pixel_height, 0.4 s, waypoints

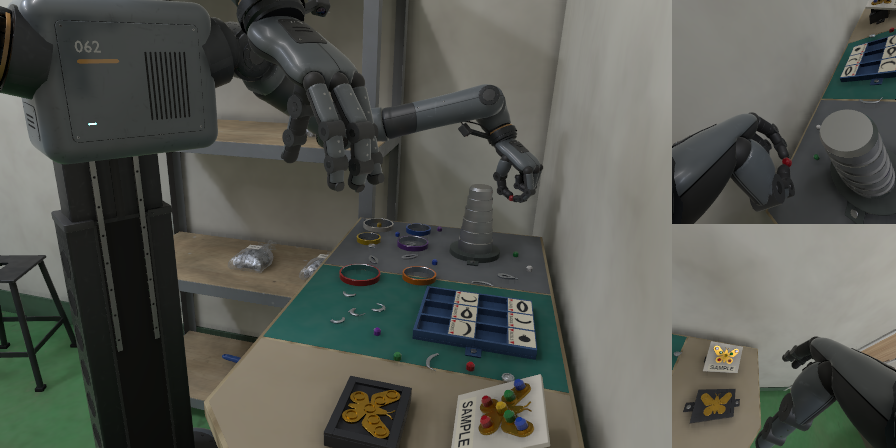R -10 106 491, 0 100 0, 63 0 -77, 96, tips 17 -13 122, 29 106 123, 6 107 125, -18 107 121. L 404 324 1093, 0 100 0, -63 0 78, 0, tips 17 -33 108, 25 -55 109, 6 -44 67, -13 -42 59. Base. Camera 440, 0 33 94, 100 -1 0

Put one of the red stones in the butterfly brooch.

R323160333 L508176185500507501499t501495498i500505498m500499497r500499498 B500500500
